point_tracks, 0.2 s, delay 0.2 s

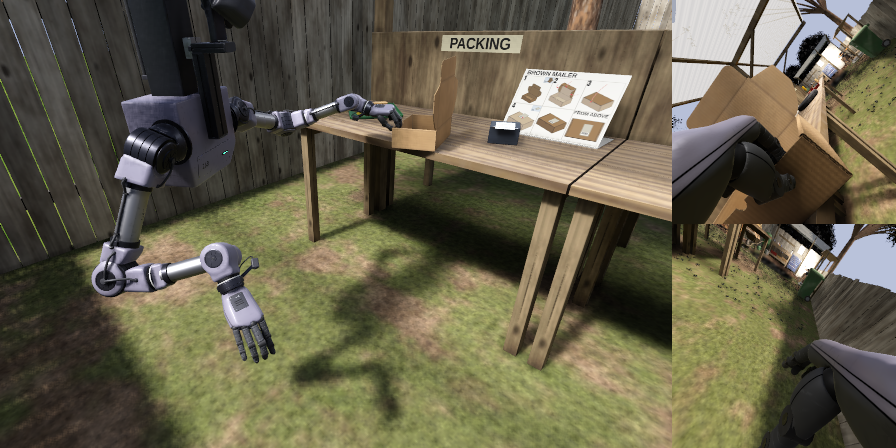R -194 284 918, 10 88 47, 56 34 -75, 96, tips 15 -12 123, 26 105 124, 5 106 125, -16 106 122, -40 102 103. L 263 -413 1607, 61 73 32, -69 29 67, 0, tips 15 -38 124, 21 -53 125, 5 -53 125, -12 -43 56, -28 -40 51. Base. Camera 1332, -3 -88 -48
0: (246.9, 299.3, 0.862)
1: (248.1, 324.4, 0.962)
2: (267.0, 350.9, 0.875)
3: (0.015, -0.012, 0.123)
4: (0.026, 0.105, 0.124)
5: (0.005, 0.106, 0.125)
6: (-0.016, 0.106, 0.122)
7: (-0.040, 0.102, 0.103)
10: (379.6, 105.4, 1.569)
11: (393.5, 129.2, 1.614)
12: (397.2, 127.1, 1.600)
13: (0.015, -0.038, 0.124)
14: (0.021, -0.053, 0.125)
15: (0.005, -0.053, 0.125)
16: (-0.012, -0.043, 0.056)
17: (-0.028, -0.040, 0.051)
base: (0.000, 0.000, 0.000)

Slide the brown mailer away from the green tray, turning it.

0: (247.0, 299.3, 0.862)
1: (248.2, 324.4, 0.962)
2: (267.1, 350.9, 0.874)
10: (383.6, 105.8, 1.552)
11: (397.6, 130.7, 1.583)
12: (400.9, 128.7, 1.567)
13: (0.018, -0.057, 0.117)
14: (0.020, -0.046, 0.122)
15: (0.005, -0.044, 0.120)
17: (-0.027, -0.039, 0.051)
